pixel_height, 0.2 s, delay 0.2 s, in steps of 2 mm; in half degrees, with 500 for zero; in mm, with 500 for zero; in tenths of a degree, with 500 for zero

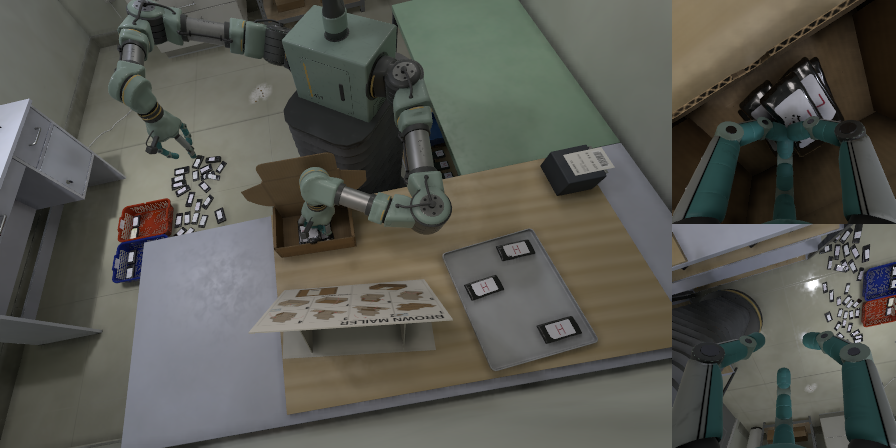R -569 726 623, 0 100 0, -82 0 57, 50, tips 0 -33 147, 28 16 147, -29 16 147. L -170 899 417, -14 99 -2, -98 -14 -12, 0, tips 0 12 132, 5 -1 133, -5 -2 133. Base. Camera 1785, -12 90 42, 99 13 0

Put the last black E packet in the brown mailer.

R184149529500500500501t500499500i500500500m500500500 L319226443t500496497i490503492m510504493 B500500500
